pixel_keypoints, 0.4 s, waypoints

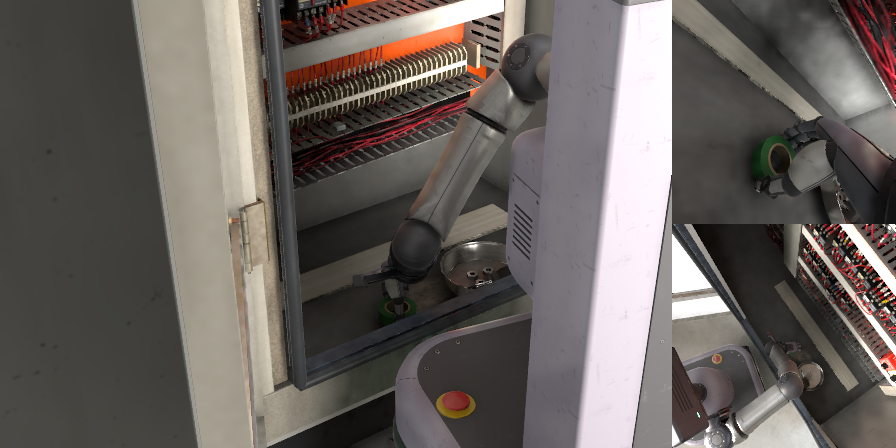R 93 133 1599, 4 86 51, -16 -50 85, 55, tips 13 5 105, 18 72 105, 3 73 105, -11 69 102. Camera 1066, -4 -86 -51

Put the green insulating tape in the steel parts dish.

R568466487571581492566550484t501526496i499486499m501490499r500497500
